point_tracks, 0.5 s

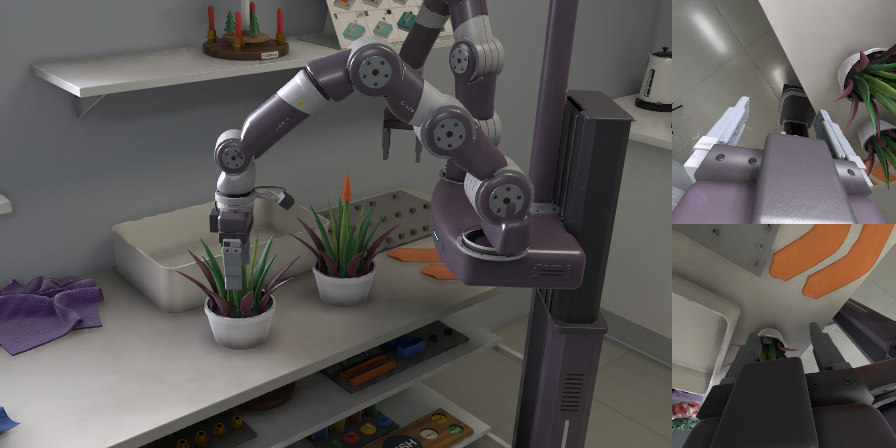R 166 -172 1995, -2 92 39, 98 10 -18, 70. L -178 83 1440, -2 92 39, 3 -39 92, 94. Base. Camera 922, 2 -92 -39
0: (403.7, 107.4, 1.948)
1: (383.3, 152.7, 2.003)
2: (419.1, 155.8, 1.986)
10: (235.1, 207.2, 1.393)
11: (241.2, 255.6, 1.492)
12: (232.1, 283.2, 1.387)
base: (0.000, 0.000, 0.000)

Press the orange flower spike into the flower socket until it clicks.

done
